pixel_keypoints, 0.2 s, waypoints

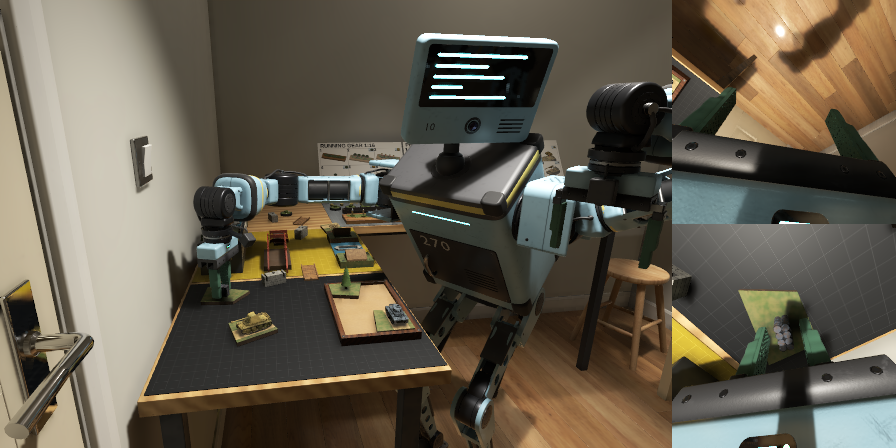R -269 152 959, -1 96 27, -19 26 -95, 38. L 403 38 628, 0 96 28, 69 21 -70, 110. Base. Camera 442, 0 -96 -28

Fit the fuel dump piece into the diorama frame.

R382523500388592485383599515 L773420500
